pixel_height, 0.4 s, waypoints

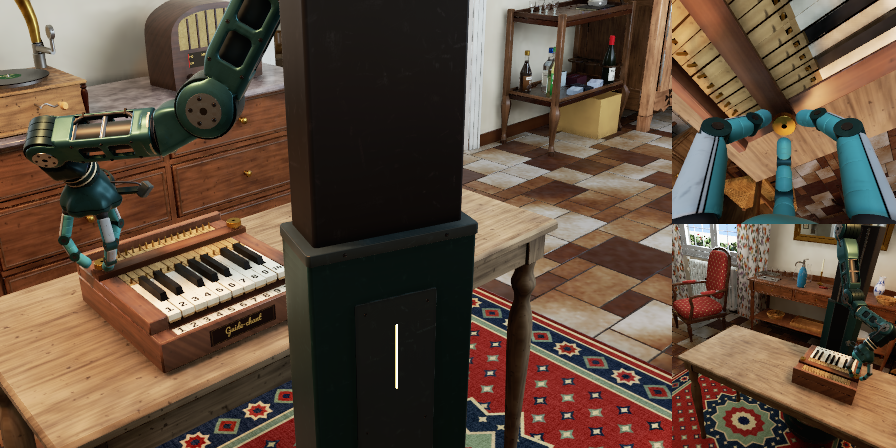R -426 559 1163, 0 100 -1, -35 -1 -94, 34, tips 0 -25 153, 22 12 153, -22 13 153. Base. Camera 680, -1 40 92, 100 3 0

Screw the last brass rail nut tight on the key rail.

R101258118500395500499i499500500m500500500 B500500500
